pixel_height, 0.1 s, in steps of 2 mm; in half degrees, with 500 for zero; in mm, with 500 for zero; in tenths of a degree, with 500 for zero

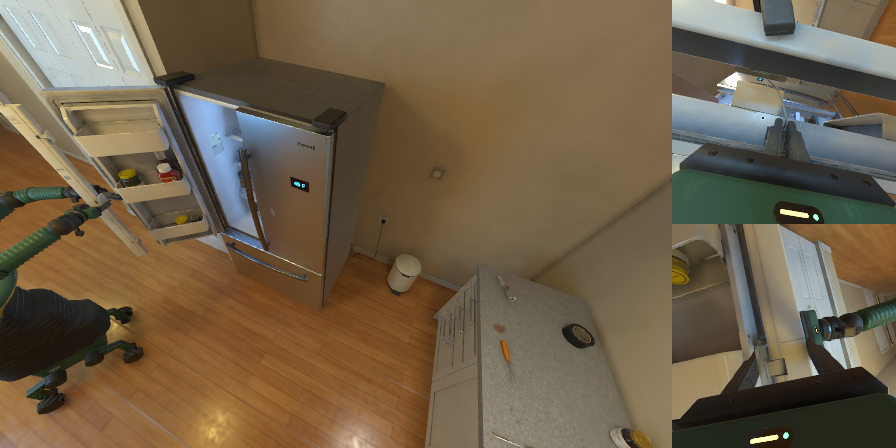R -1182 881 882, -26 34 90, -96 0 -27, 72. L -1161 912 983, 100 0 -7, 0 100 0, 9. Base. Camera 2131, 6 72 69, 100 -8 0

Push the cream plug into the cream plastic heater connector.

R097204626501500500490 L117197610499511499491
